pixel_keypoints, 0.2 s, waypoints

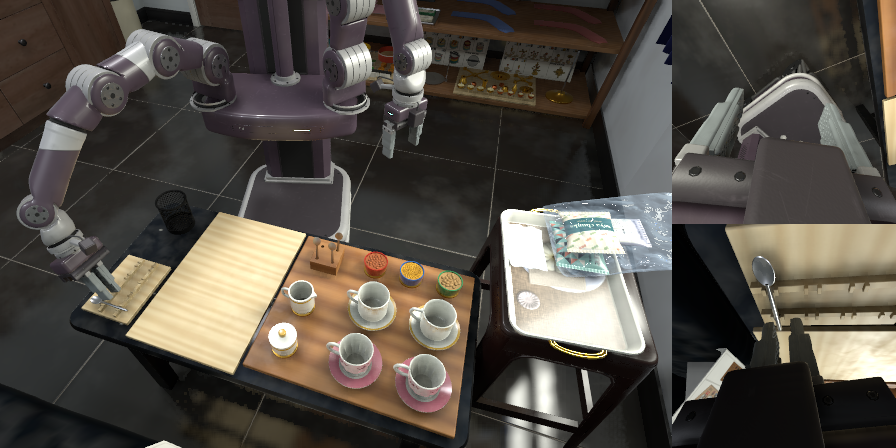R -517 153 909, 37 80 47, 29 -58 76, 15. L 164 -198 1006, 1 69 73, -80 44 -41, 78. Base. Camera 822, -1 -69 -73

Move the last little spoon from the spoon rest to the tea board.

R231542499261612498272596498 L569317500549392500577371500 B500500500
